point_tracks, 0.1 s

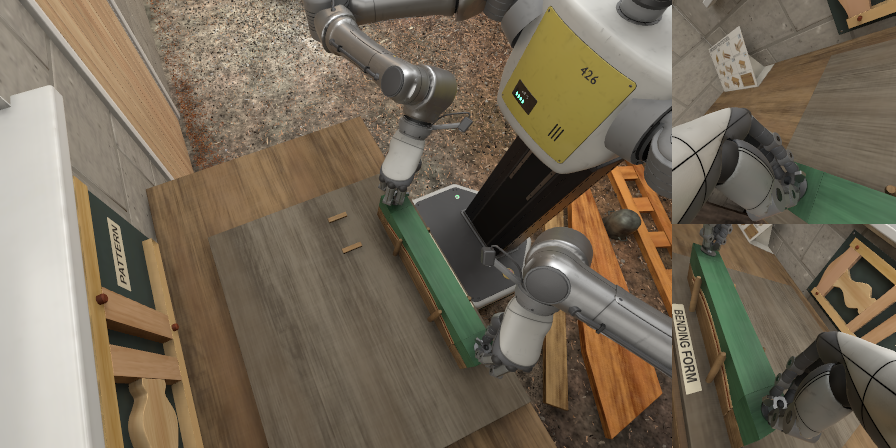R 138 -67 788, 0 43 90, -47 80 -38, 11, tips 16 35 134, 26 61 136, 6 62 136, -11 47 60. L 278 228 646, 1 45 89, 28 -86 43, 11, tips 16 -34 134, 26 -60 135, 7 -62 135, -11 -46 60. Base. Camera 835, -1 -43 -90
0: (406.1, 161.9, 0.680)
1: (399.3, 187.9, 0.794)
2: (393.8, 198.5, 0.782)
3: (0.016, 0.035, 0.134)
4: (0.026, 0.061, 0.136)
5: (0.006, 0.062, 0.136)
6: (-0.011, 0.047, 0.060)
10: (515.7, 336.9, 0.538)
11: (486.8, 338.7, 0.652)
12: (485.2, 355.7, 0.639)
13: (0.016, -0.034, 0.134)
14: (0.026, -0.060, 0.135)
15: (0.007, -0.062, 0.135)
16: (-0.011, -0.046, 0.060)
base: (0.000, 0.000, 0.000)

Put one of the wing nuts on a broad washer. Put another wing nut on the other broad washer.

0: (405.6, 162.4, 0.681)
1: (398.3, 190.2, 0.793)
2: (394.1, 196.8, 0.786)
3: (0.015, 0.052, 0.128)
4: (0.024, 0.051, 0.132)
5: (0.006, 0.052, 0.131)
6: (-0.011, 0.046, 0.060)
10: (515.3, 336.7, 0.540)
11: (486.6, 341.4, 0.652)
12: (484.7, 352.2, 0.644)
13: (0.018, -0.050, 0.129)
14: (0.023, -0.049, 0.131)
15: (0.006, -0.055, 0.132)
